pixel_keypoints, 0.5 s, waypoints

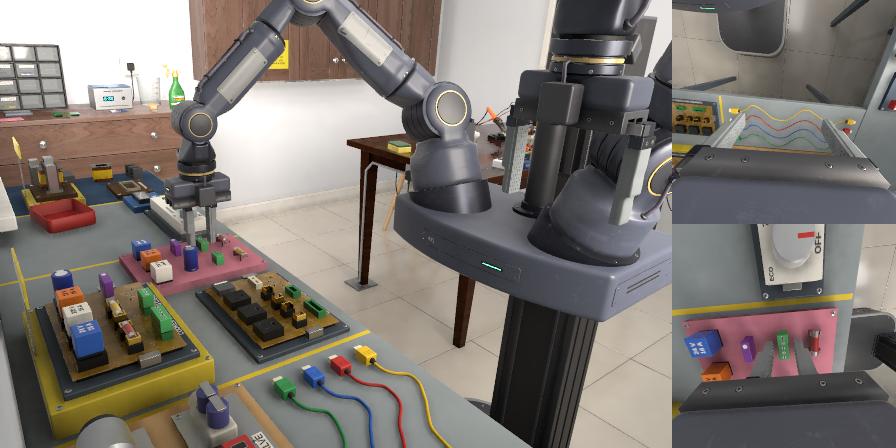R -260 27 993, -3 94 35, 81 -18 55, 29. L 233 -30 532, -3 94 35, 60 29 -75, 110. Base. Camera 414, 3 -94 -35

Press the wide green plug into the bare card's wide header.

R362433501360524509370521493 L745276500786482500670434500 B500500500
